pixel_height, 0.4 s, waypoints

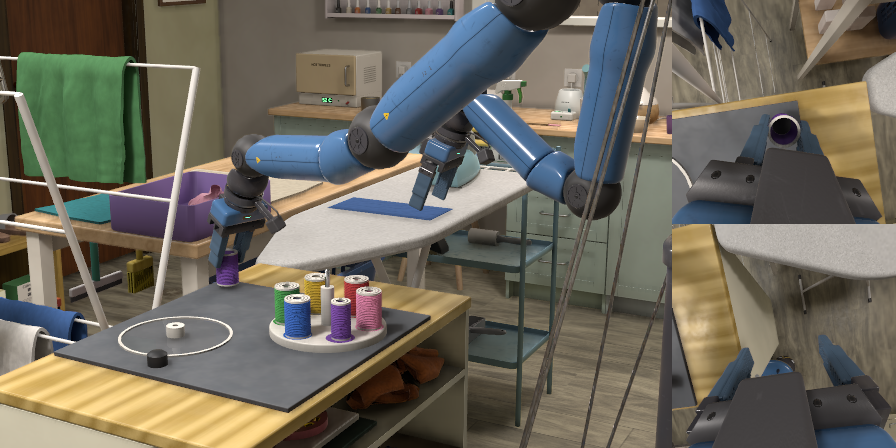R 177 461 2037, -30 94 18, 51 0 86, 94. L -209 536 1895, -27 91 33, 76 0 65, 41. Base. Camera 604, 0 24 97, 100 1 0

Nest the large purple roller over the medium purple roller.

R428196143 L232236114500500500497 B500500500
